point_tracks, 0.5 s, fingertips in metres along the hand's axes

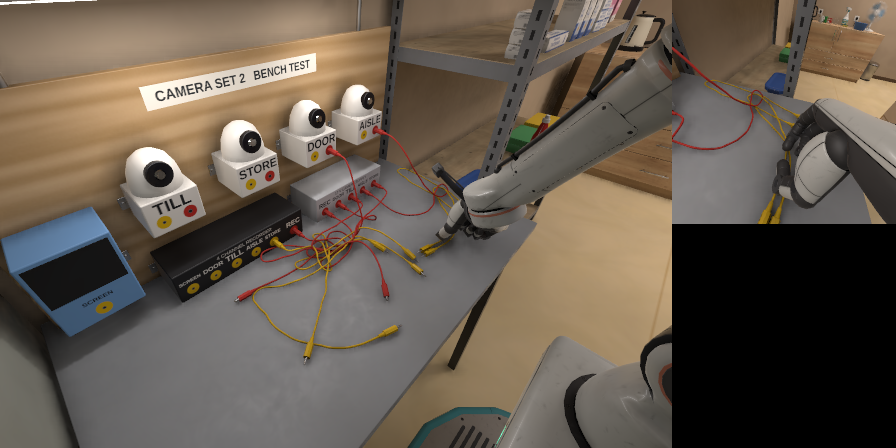R 290 15 824, -27 49 83, 77 -41 49, 6, tips 22 47 156, 25 87 157, 9 62 105, -14 57 94, -30 56 85. Base. Camera 1344, 0 -78 -63
0: (476.0, 203.7, 0.724)
1: (443.6, 230.8, 0.817)
2: (449.5, 226.6, 0.830)
3 thumb: (0.022, 0.047, 0.156)
4 index: (0.025, 0.087, 0.157)
5 middle: (0.009, 0.062, 0.105)
6 ring: (-0.014, 0.057, 0.094)
7 little: (-0.030, 0.056, 0.085)
base: (0.000, 0.000, 0.000)

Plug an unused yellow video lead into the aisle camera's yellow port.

0: (462.5, 193.3, 0.676)
1: (434.2, 237.0, 0.742)
2: (443.0, 224.5, 0.779)
3 thumb: (0.018, 0.025, 0.170)
4 index: (0.022, 0.105, 0.170)
5 middle: (0.009, 0.061, 0.105)
7 little: (-0.029, 0.056, 0.085)
